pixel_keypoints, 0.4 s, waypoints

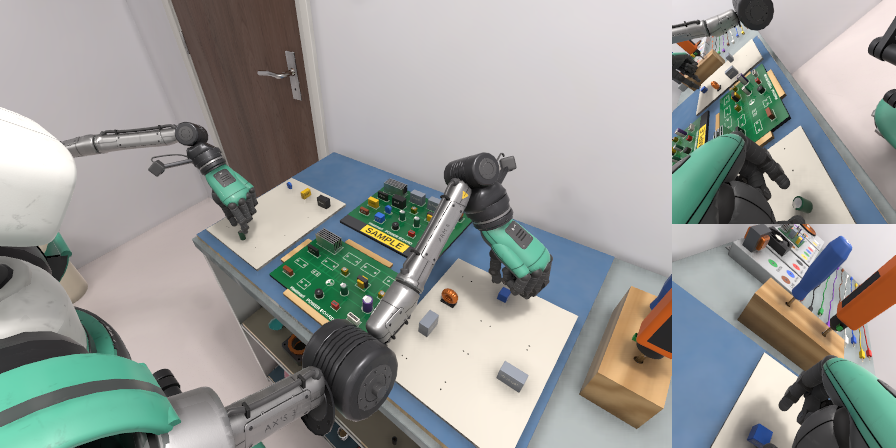R 305 105 581, 9 76 64, 71 40 -58, 21, tips 15 21 124, 15 71 125, 7 44 74, -10 40 66, -21 39 59. L -228 3 789, 10 76 64, -73 -39 57, 16, tips 15 -25 124, 15 -69 125, 7 -44 74, -10 -40 66, -21 -39 60. Base. Camera 551, -10 -76 -64

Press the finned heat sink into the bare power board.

R694512500661579503688599498t500500500i500500500m500500500r500500500l501500500 L388442509400502506407509511t500498500i500502500m499500500r499500500l501500500 B500500500
